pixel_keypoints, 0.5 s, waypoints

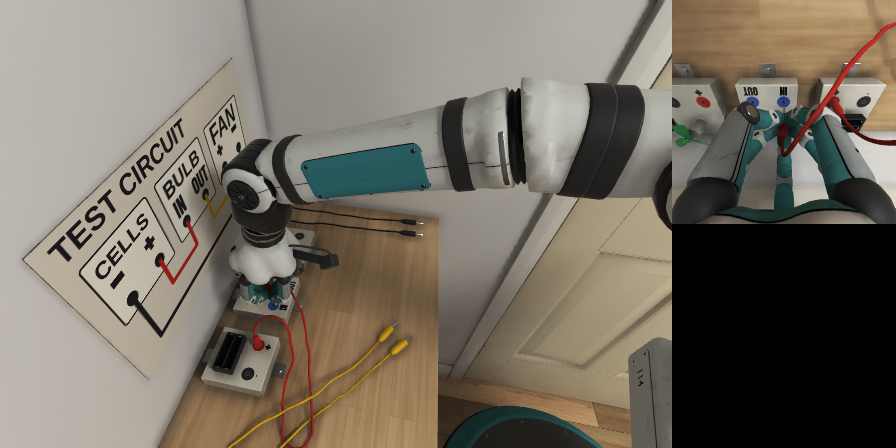R -117 112 604, -10 67 73, -91 24 -35, 6, tips 0 -13 144, 11 -4 143, 6 9 142, -6 8 142, -11 -4 143. Camera 1452, -1 -69 -72

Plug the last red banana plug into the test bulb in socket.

R434539504440598505429603508t500508495i487504492m494491493r506491493l512504492
